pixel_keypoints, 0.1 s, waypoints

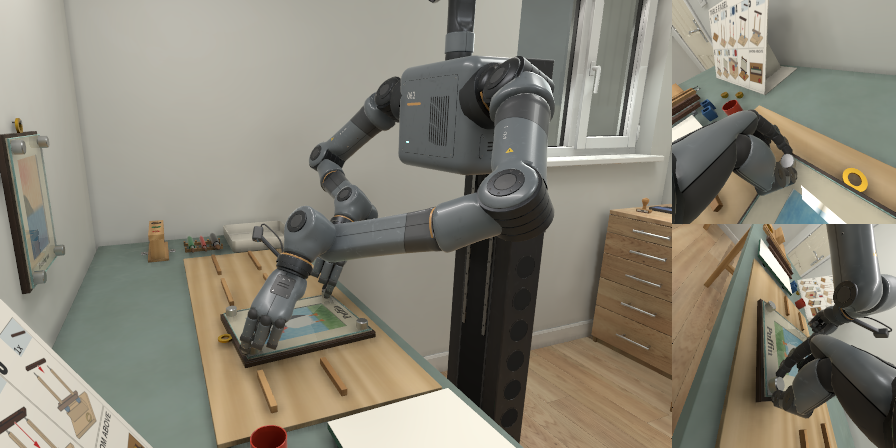R -23 147 1009, -34 92 17, -13 14 -98, 7, tips 16 31 123, 25 64 125, 6 44 73, -13 40 64. L -142 208 768, -31 88 35, 16 -31 94, 8, tips 17 -29 123, 25 -63 125, 6 -44 73, -13 -40 65. Base. Camera 425, 0 -97 -23

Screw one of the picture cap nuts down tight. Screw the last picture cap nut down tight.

R498523489491594496486597506t502510497i499489497m500500497r500500497 L422587499421673493414681505t501491498i499510496m500500497r500500497 B500500500
